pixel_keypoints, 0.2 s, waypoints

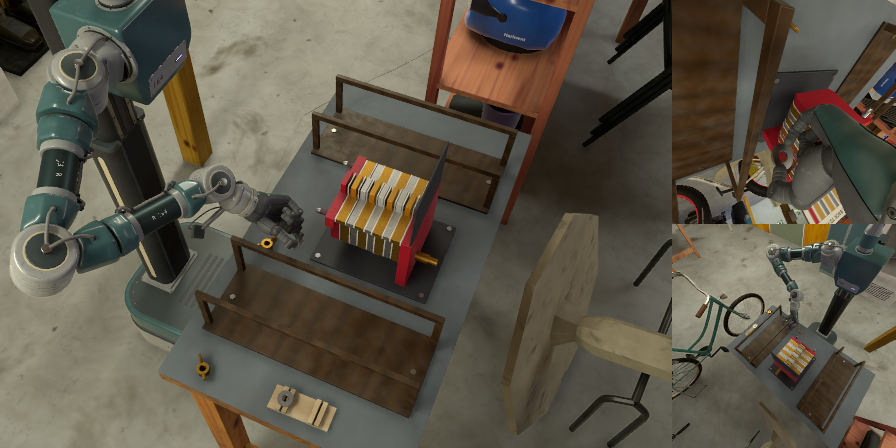R -69 40 1287, 78 63 -3, 19 -19 96, 15, tips 17 25 107, 18 67 108, 6 45 65, -10 42 58, -22 41 52. Base. Camera 2048, 0 -57 -82

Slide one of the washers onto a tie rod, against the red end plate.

R416459558466485551468487539t501503498i501495498m500500500r500500500l501500500 B500500500
